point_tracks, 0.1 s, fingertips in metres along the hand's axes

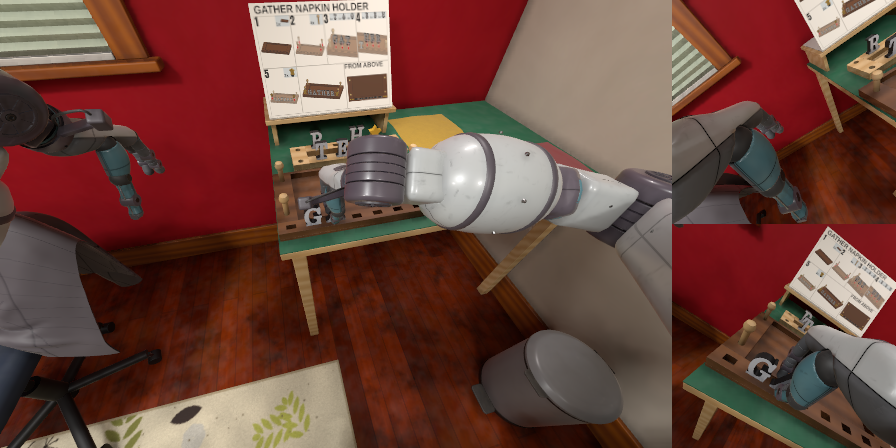R -5 -28 569, -4 58 81, -25 -79 55, 9, tips 22 43 153, 29 73 155, 6 73 154. L -397 -78 503, 0 67 75, 23 73 -65, 119, tips 22 14 152, 30 -130 154, 6 -130 154. Base. Camera 458, 0 -67 -75
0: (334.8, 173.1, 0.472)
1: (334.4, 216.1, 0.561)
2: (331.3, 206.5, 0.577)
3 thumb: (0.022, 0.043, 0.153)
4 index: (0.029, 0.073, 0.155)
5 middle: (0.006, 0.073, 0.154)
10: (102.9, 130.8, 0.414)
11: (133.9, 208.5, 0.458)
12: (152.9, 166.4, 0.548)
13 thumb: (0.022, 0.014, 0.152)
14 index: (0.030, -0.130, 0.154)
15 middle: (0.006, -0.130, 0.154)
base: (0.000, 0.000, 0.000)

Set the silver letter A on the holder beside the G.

0: (334.8, 173.1, 0.472)
1: (333.9, 214.5, 0.564)
2: (331.8, 208.0, 0.575)
3 thumb: (0.022, 0.047, 0.152)
4 index: (0.029, 0.070, 0.154)
5 middle: (0.006, 0.070, 0.153)
